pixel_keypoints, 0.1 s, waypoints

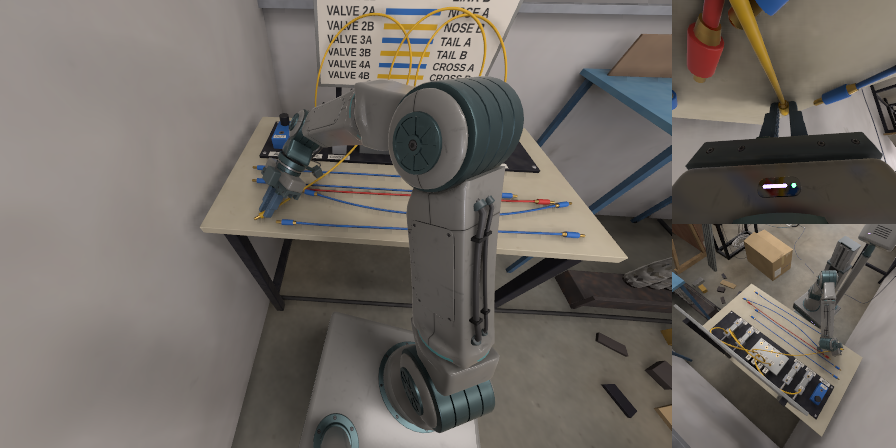R -180 -36 580, -53 79 32, 63 62 -47, 14. Base. Camera 454, 0 -61 -79

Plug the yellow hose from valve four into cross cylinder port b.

R451420504428476500432483511 B500500500
